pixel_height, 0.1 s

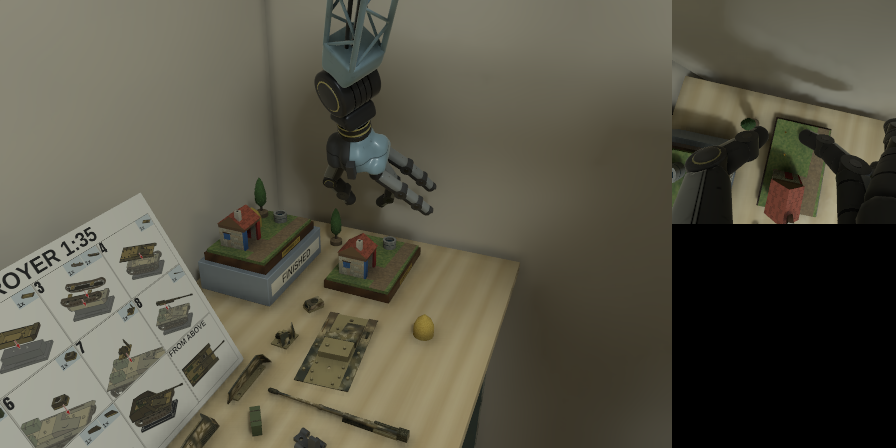R 52 485 1033, 13 91 39, 97 -3 -26, 40, tips 0 -33 176, 30 124 157, 0 31 178, -30 125 157. Camera 610, -1 47 88, 100 1 0

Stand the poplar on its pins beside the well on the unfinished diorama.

R344190128490511500499t500501500i500500500m500500500r500500500
